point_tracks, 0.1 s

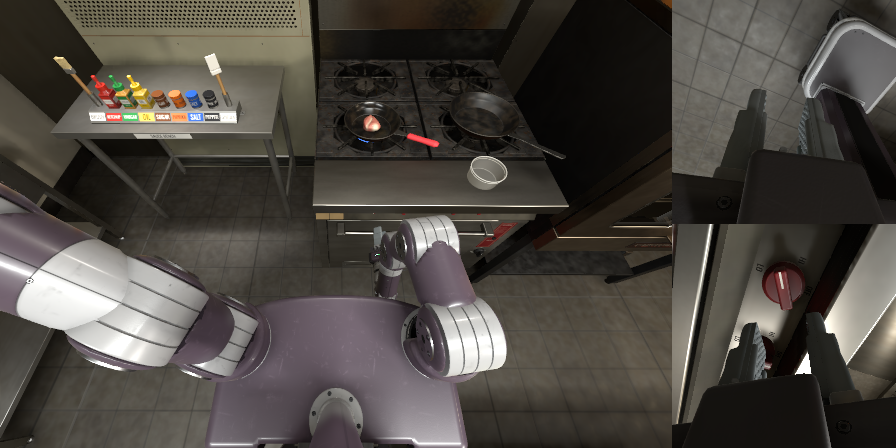R 165 33 974, 0 -86 51, -52 -43 -74, 34. L -455 166 614, 0 50 87, 97 -23 13, 27. Base. Head 0 60. Camera 1689, 0 -50 -87
0: (381.9, 261.9, 0.914)
1: (381.8, 234.6, 0.994)
2: (376.1, 228.8, 0.954)
10: (102.3, 277.6, 0.510)
11: (152.5, 291.0, 0.617)
12: (131.2, 296.2, 0.611)
base: (0.000, 0.000, 0.000)
head: (0.001, 1.050)

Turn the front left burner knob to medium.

0: (382.5, 267.3, 0.904)
1: (382.3, 239.2, 0.984)
2: (376.7, 233.6, 0.944)
10: (102.1, 277.7, 0.509)
11: (152.4, 291.0, 0.617)
12: (131.1, 296.3, 0.611)
